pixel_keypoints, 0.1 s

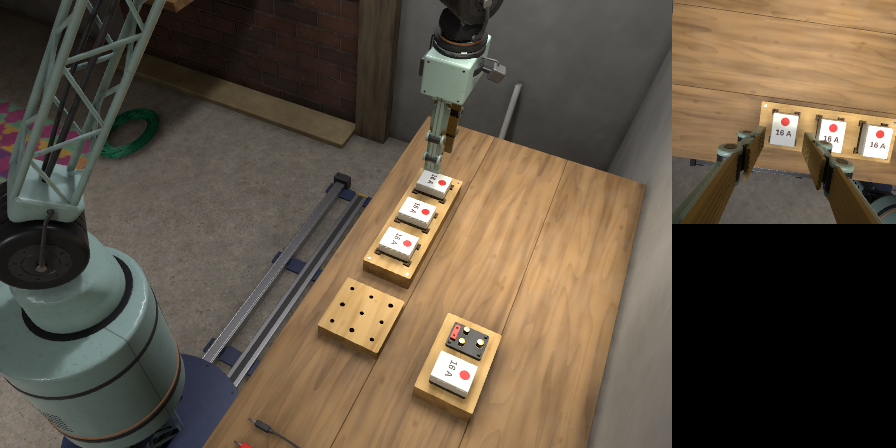R 212 -148 1112, 1 66 75, -48 66 -58, 60. Base. Camera 886, 0 -66 -75

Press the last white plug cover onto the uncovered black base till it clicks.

R614299479611358481597392480 B500500500
